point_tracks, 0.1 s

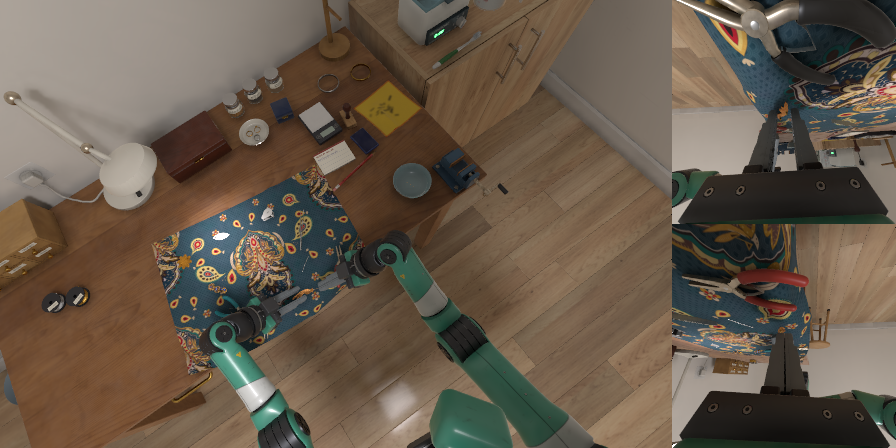R -31 156 912, -63 43 64, 28 90 -33, 0. L -98 185 934, 61 -23 76, -63 -71 30, 19. Base. Camera 1697, -10 -31 -95
0: (354.1, 267.9, 0.835)
1: (321.6, 280.7, 0.915)
2: (323.8, 288.3, 0.909)
10: (262.1, 313.2, 0.843)
11: (292.9, 288.2, 0.939)
12: (302.0, 299.8, 0.928)
base: (0.000, 0.000, 0.000)

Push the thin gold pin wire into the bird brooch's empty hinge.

0: (354.1, 268.0, 0.835)
1: (321.5, 280.4, 0.915)
2: (323.9, 288.6, 0.908)
10: (262.2, 313.2, 0.844)
11: (293.4, 288.7, 0.940)
12: (301.7, 299.4, 0.929)
base: (0.000, 0.000, -0.001)
